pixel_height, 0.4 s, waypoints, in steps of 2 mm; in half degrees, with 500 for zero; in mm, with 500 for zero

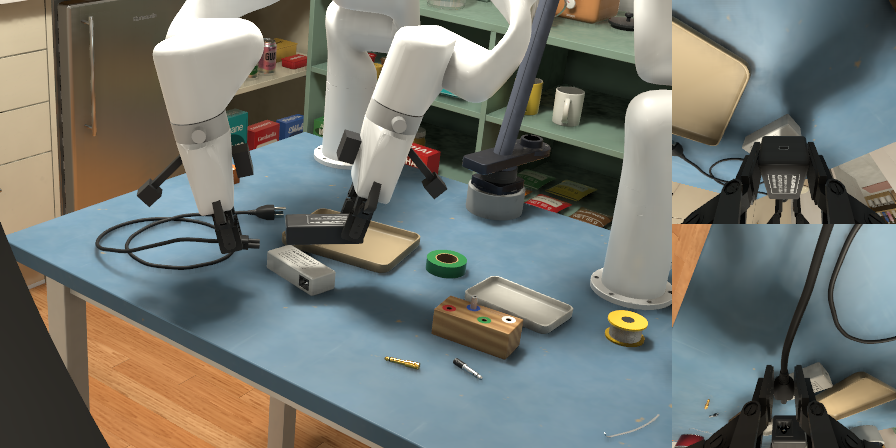R -111 613 1330, 26 97 2, -9 0 100, 21. L 67 591 1352, -26 96 -2, 8 0 -100, 44. Camera 1483, 3 41 91, 100 -7 0

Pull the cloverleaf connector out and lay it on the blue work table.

R226264408499501505479 L353217446500500500490
